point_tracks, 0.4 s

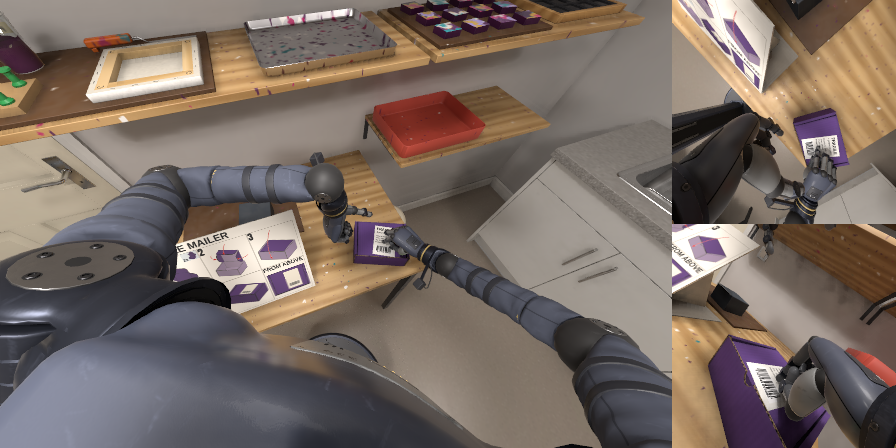R 173 63 801, -41 9 91, -58 -80 -18, 0, tips 21 44 80, 17 49 125, 6 43 74, -10 40 66, -22 39 60. L 53 1 618, 73 16 66, 62 -56 -55, 55, tips 15 1 124, 16 -94 125, 6 -44 74, -10 -40 66, -21 -39 60. Base. Head 22 58. Camera 796, 0 -53 -85
0: (408.2, 240.2, 0.692)
1: (385.8, 243.0, 0.802)
2: (382.8, 238.6, 0.799)
3: (0.021, 0.044, 0.080)
4: (0.017, 0.049, 0.125)
5: (0.006, 0.043, 0.074)
6: (-0.010, 0.040, 0.066)
7: (-0.022, 0.039, 0.060)
10: (320.2, 215.5, 0.538)
11: (364.0, 215.4, 0.597)
12: (345.6, 230.8, 0.638)
13: (0.015, 0.001, 0.124)
14: (0.016, -0.094, 0.125)
15: (0.006, -0.044, 0.074)
16: (-0.010, -0.040, 0.066)
17: (-0.021, -0.039, 0.060)
base: (0.000, 0.000, 0.000)
head: (0.384, 1.013)

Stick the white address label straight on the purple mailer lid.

0: (406.9, 226.8, 0.716)
1: (385.5, 231.4, 0.827)
2: (382.5, 227.0, 0.824)
3: (0.022, 0.045, 0.081)
4: (0.016, 0.055, 0.126)
5: (0.006, 0.043, 0.075)
10: (320.2, 215.5, 0.538)
11: (364.0, 215.5, 0.597)
12: (345.7, 230.8, 0.638)
13: (0.015, 0.000, 0.125)
